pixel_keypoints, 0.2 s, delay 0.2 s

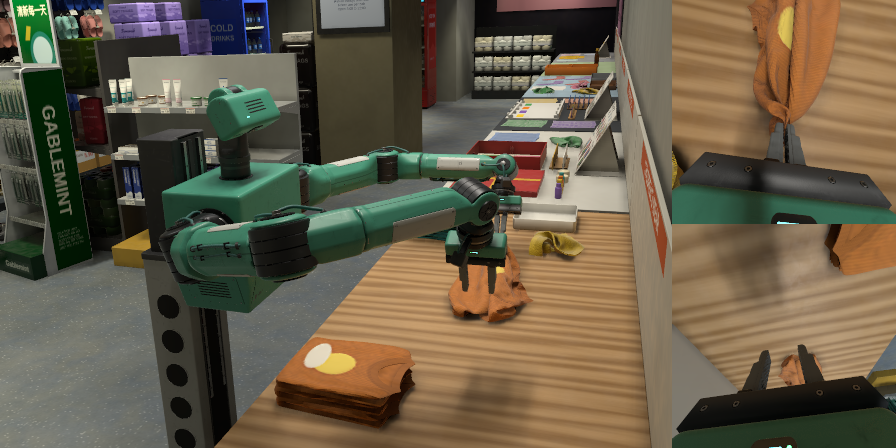R 284 122 1352, 17 78 60, -94 -5 34, 40. L 476 37 1980, -12 98 -17, -94 -6 34, 4. Base. Camera 727, -5 -95 -30

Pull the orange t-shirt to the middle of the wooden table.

R638520500 L662461501653520503664521501 B500500500
